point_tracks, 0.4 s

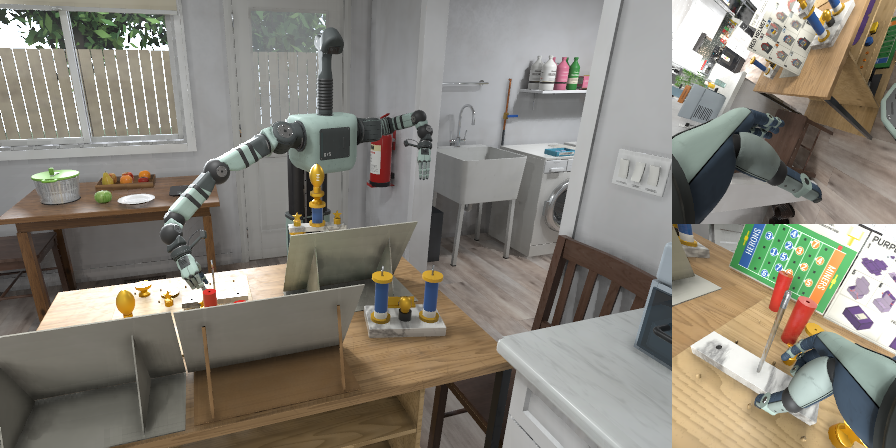R -416 199 1387, 44 79 43, 27 34 -90, 37, tips 13 5 105, 13 73 105, 5 36 63, -8 34 56. L 381 -221 1945, 1 94 34, 12 -34 93, 81, tips 13 10 103, 18 -89 104, 3 -90 105, -11 -90 102. Base. Camera 1507, 1 -94 -34
0: (182.7, 256.7, 1.336)
1: (204.7, 281.2, 1.413)
2: (204.7, 289.4, 1.362)
3: (0.013, 0.005, 0.105)
4: (0.013, 0.073, 0.105)
5: (0.005, 0.036, 0.063)
6: (-0.008, 0.034, 0.056)
10: (421.8, 147.0, 1.903)
11: (419.4, 171.1, 1.992)
12: (420.8, 176.5, 1.898)
13: (0.013, 0.010, 0.103)
14: (0.018, -0.089, 0.104)
15: (0.003, -0.090, 0.105)
16: (-0.011, -0.090, 0.102)
base: (0.000, 0.000, 0.000)

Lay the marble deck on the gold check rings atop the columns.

0: (191.1, 264.9, 1.342)
1: (212.5, 289.3, 1.416)
2: (212.8, 296.9, 1.371)
3: (0.013, 0.009, 0.105)
4: (0.013, 0.068, 0.105)
5: (0.004, 0.036, 0.062)
10: (421.8, 147.0, 1.903)
11: (419.5, 171.2, 1.992)
12: (420.8, 176.5, 1.898)
